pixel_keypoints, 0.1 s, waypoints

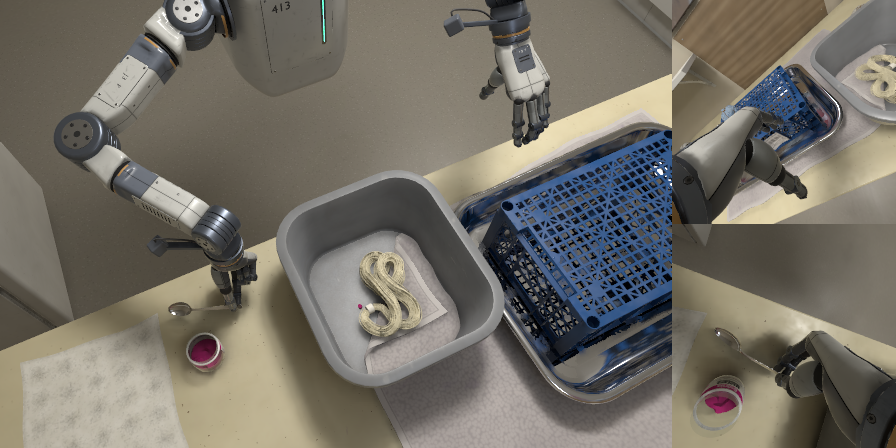R -196 148 1019, 7 92 40, -8 -39 92, 0, tips 14 40 124, 23 52 125, 5 52 125, -10 43 56, -22 42 51. L 299 -193 972, 1 49 87, -43 -79 45, 96, tips 15 12 123, 21 -106 124, 4 -106 125, -13 -107 122, -28 -104 102. Camera 997, -1 -49 -87

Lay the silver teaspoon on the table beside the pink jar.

R388538520397625520399617519t501510497i499496498m500495497r500500500l500500500 L683265500
